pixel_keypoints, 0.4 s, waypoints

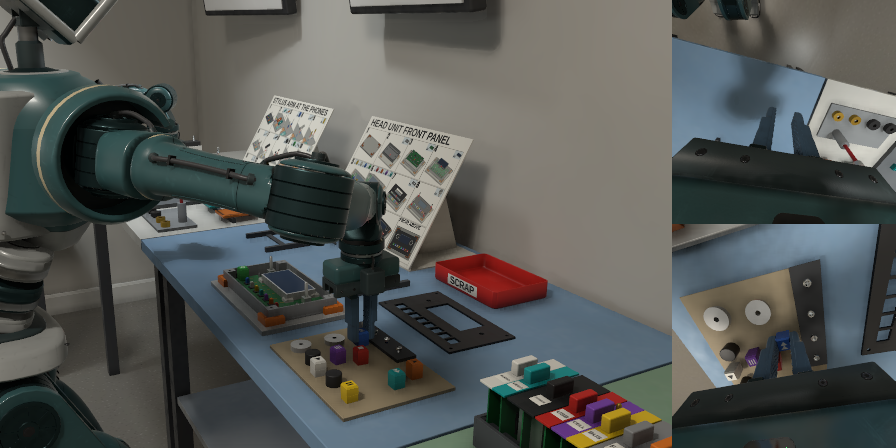R 39 168 1129, 0 96 27, 89 -13 44, 17. L -383 -75 1641, 0 96 27, -47 -24 85, 23. Base. Camera 507, 0 -96 -27

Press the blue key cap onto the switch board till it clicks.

R518496497511608501523605494 L328371500 B500500500
